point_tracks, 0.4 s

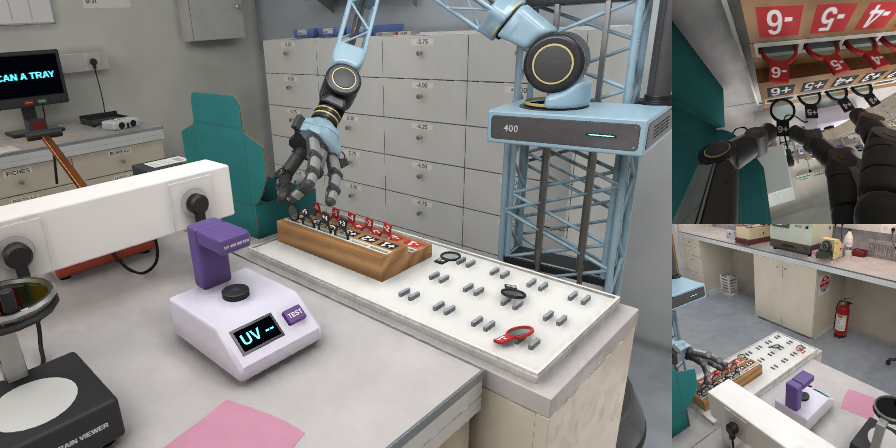R -90 -64 1084, -36 86 -37, 67 -4 -74, 13, tips 0 -21 175, 30 94 176, 0 15 178, -30 94 176. Camera 430, -5 -94 -35
0: (312.5, 144.2, 1.129)
1: (285.5, 192.3, 1.097)
2: (295.5, 190.9, 1.072)
3: (0.000, -0.021, 0.175)
4: (0.030, 0.094, 0.176)
5: (0.000, 0.015, 0.178)
6: (-0.030, 0.094, 0.176)

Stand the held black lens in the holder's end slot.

0: (312.8, 145.5, 1.130)
1: (287.7, 193.4, 1.093)
2: (293.7, 192.6, 1.078)
3: (0.000, -0.013, 0.173)
5: (0.000, 0.005, 0.175)
